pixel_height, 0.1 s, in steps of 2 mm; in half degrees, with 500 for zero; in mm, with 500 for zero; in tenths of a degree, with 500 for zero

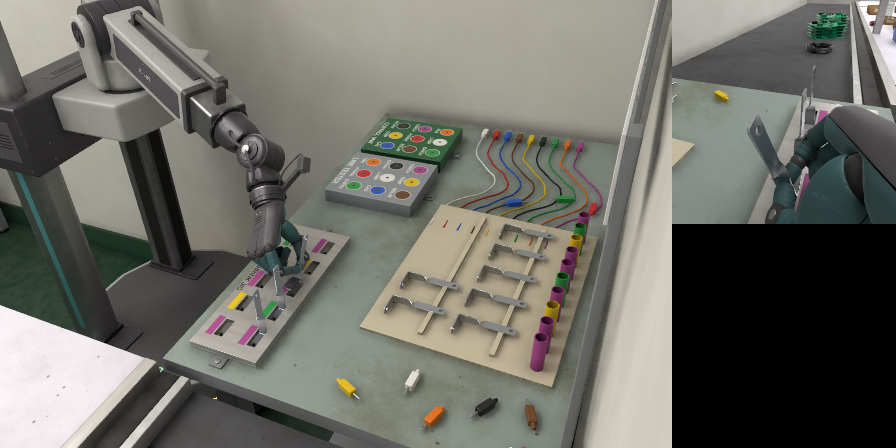R -110 685 828, 53 79 -31, -47 -3 -88, 0, tips 18 40 103, 20 52 102, 7 33 70, -8 28 64, -17 30 57. Base. Camera 1517, -4 57 82, 100 7 0

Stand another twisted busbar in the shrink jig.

R300276414t502510494i502491494m500500500r500500499l501500501 B500500500
